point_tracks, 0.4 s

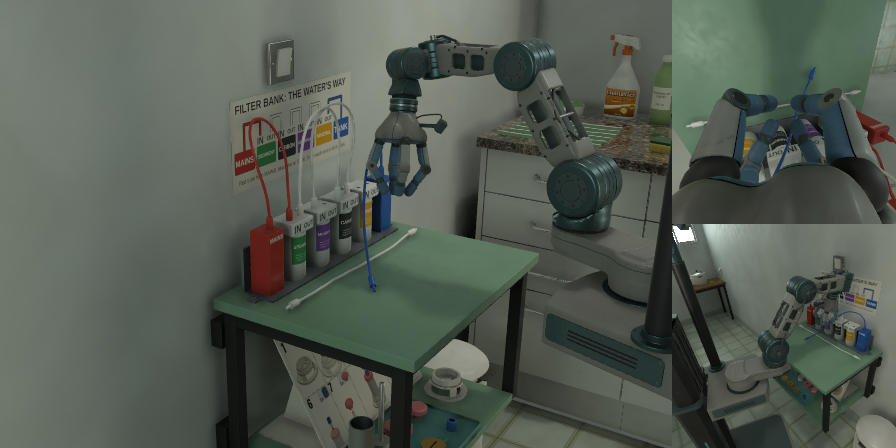R 130 -78 1789, -8 99 8, -99 -7 -13, 31, tips 0 -25 158, 25 0 157, 0 25 158, -25 0 158. Camera 719, 1 -94 -34
0: (400.5, 130.2, 1.780)
1: (407.6, 187.4, 1.792)
2: (384.1, 185.6, 1.785)
3: (0.000, -0.025, 0.158)
4: (0.025, 0.000, 0.157)
5: (0.000, 0.025, 0.158)
6: (-0.025, 0.000, 0.158)

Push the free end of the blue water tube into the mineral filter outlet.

0: (376.4, 153.8, 1.745)
1: (384.7, 211.4, 1.764)
2: (367.4, 211.4, 1.730)
3: (0.000, -0.026, 0.158)
4: (0.026, 0.000, 0.158)
6: (-0.025, 0.000, 0.157)
